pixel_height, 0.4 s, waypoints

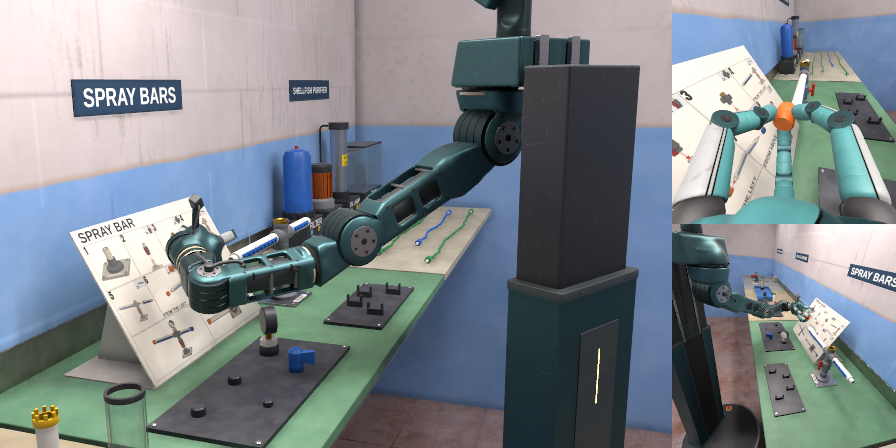R -239 297 1288, 10 9 99, 82 55 -14, 20, tips 0 -18 151, 16 10 151, -16 9 151. Base. Camera 504, 0 20 98, 100 1 0

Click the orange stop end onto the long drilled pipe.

R213267159500500500497t500528483i466480473m534479472 B500500500
